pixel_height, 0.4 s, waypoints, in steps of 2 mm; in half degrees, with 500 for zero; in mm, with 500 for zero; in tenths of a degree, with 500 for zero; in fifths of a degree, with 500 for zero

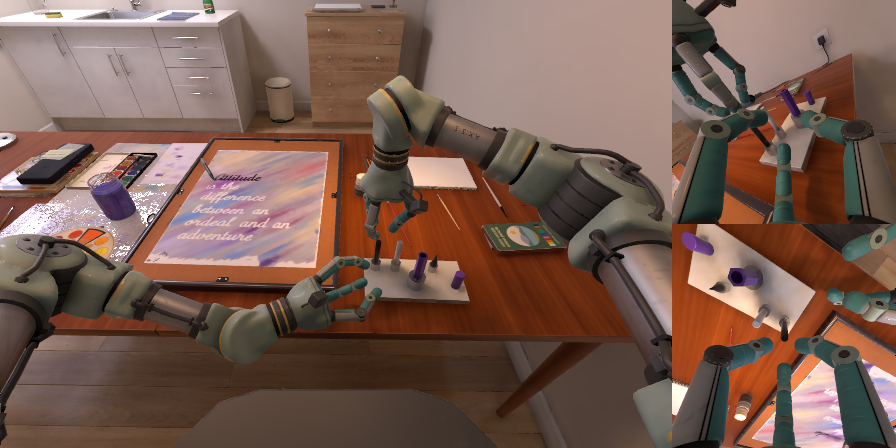R 91 415 451, 0 100 0, -100 0 5, 30, tips 0 -23 146, 20 11 146, -20 11 146. L 56 462 349, 89 0 45, 45 0 -89, 44, tips 0 30 147, 26 -15 147, -26 -15 146. Base. Head 0 42. Camera 1311, 0 67 74, 100 0 0

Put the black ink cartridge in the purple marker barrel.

R378240428499500500499t500500500i500500501m500500501 L365280425t500500500i500500500m500500500 B500500500
